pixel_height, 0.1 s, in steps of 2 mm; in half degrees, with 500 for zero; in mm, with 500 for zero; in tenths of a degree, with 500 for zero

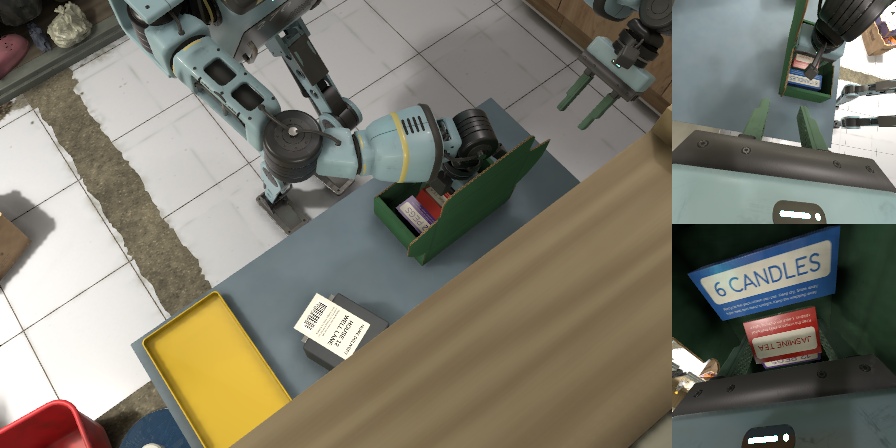R 150 1100 535, -17 98 -13, 61 0 -79, 83. L 368 911 610, -52 77 -37, -60 -2 80, 39. Base. Camera 1914, -5 91 41, 100 6 0

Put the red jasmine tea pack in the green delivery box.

R440201408502500497492 L574113501 B500500500
